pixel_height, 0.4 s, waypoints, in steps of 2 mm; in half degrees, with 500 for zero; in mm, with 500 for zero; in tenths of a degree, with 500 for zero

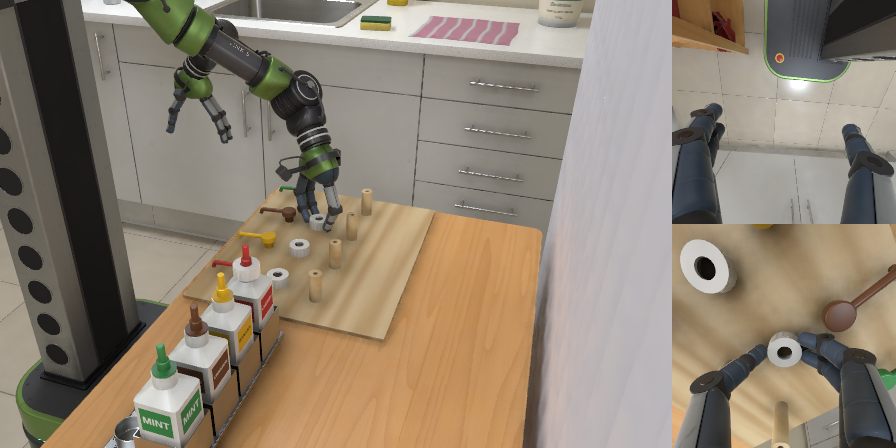R -26 608 1061, 0 100 0, -60 0 80, 34, tips 0 -26 146, 12 23 146, -12 26 147. L -321 574 1411, 0 100 0, -95 0 32, 126, tips 0 75 145, 12 -74 147, -12 -74 147. Base. Camera 1394, 1 50 86, 100 -1 0

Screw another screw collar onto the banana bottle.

R318216395500500500482t500507498i500495499m500494499 L197130410 B500500500
